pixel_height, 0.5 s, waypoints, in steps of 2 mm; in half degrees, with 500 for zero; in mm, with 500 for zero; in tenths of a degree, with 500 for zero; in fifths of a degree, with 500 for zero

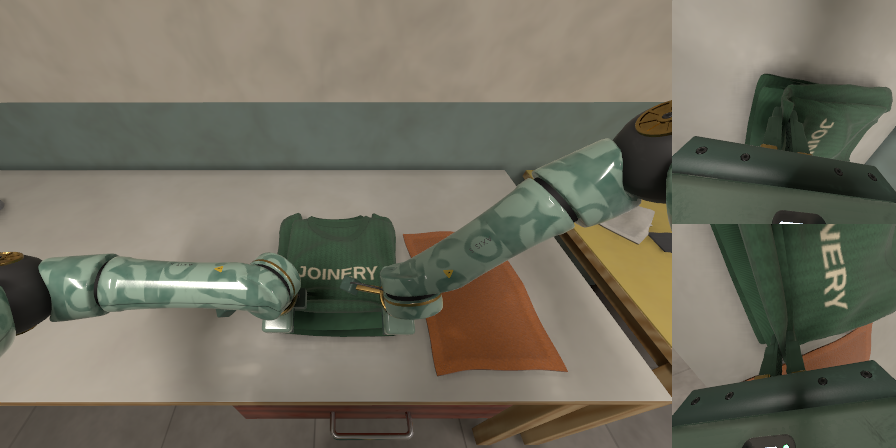R 105 534 291, 1 93 37, 1 -37 93, 7. L -99 535 294, -2 93 36, -1 -36 93, 8. Base. Head 0 45. Camera 1414, 0 71 71, 100 0 0

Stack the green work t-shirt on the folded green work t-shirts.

R387313441487500501546 L286311440487500500546 B500500500 E500501
